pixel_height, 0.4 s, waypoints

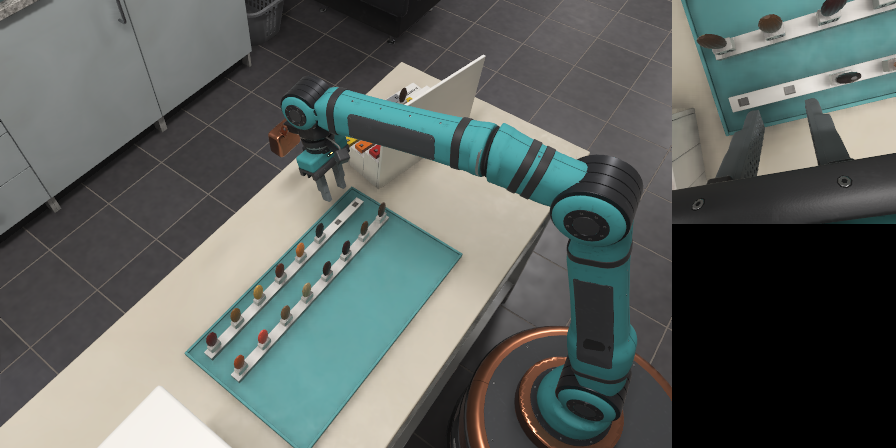R -1 974 791, 23 95 -19, -65 0 -76, 38. Base. Camera 1096, 0 81 58, 100 0 0

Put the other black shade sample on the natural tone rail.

R317217104501496501500 B500500500
